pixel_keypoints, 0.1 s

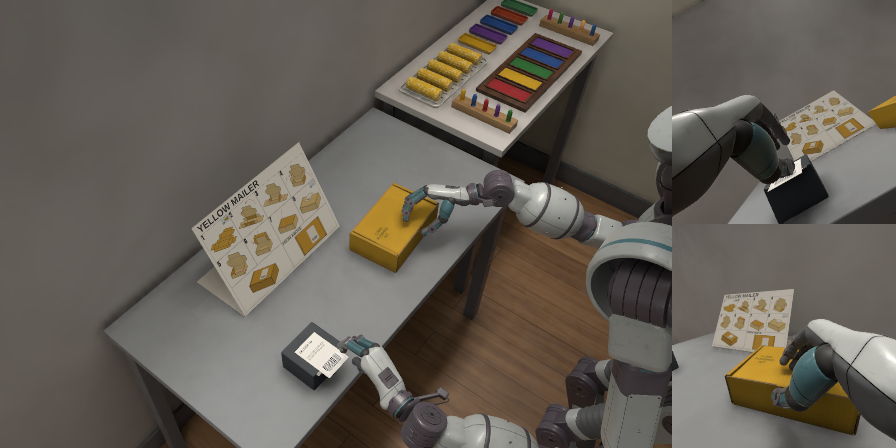R 236 -3 1919, -59 76 29, -77 -63 9, 46, tips 21 25 153, 30 91 154, 5 92 155. L 43 314 1593, -53 -8 84, 39 86 34, 27, tips 21 -35 153, 30 -81 155, 6 -82 154. Base. Camera 1528, 0 -66 -75

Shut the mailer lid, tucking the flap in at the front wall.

R604452501587508501572490501t500501500i500500500m499495500 L548734500521724499511700496t500500500i500500500m500500500 B500500500
